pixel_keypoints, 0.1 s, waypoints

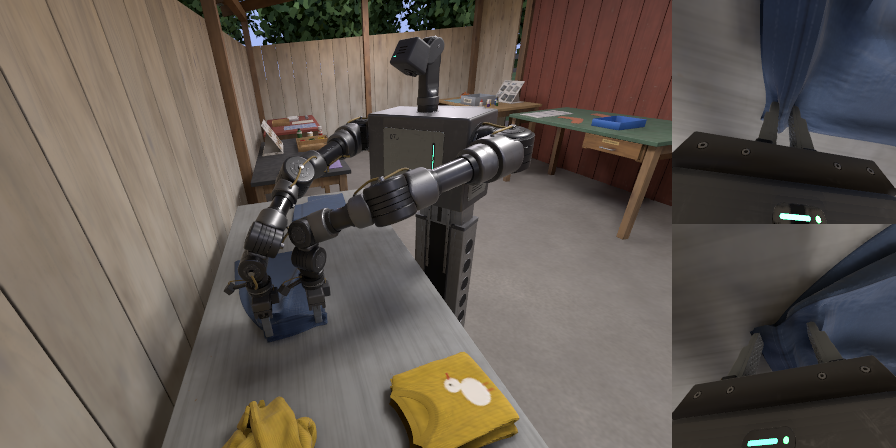R -196 290 917, 9 89 45, -20 -42 88, 62. L -55 275 942, 9 89 46, -20 -43 88, 15. Base. Camera 680, -9 -89 -45

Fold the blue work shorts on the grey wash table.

R423599499433663501432632500 L476589502481632497482641505 B500500500
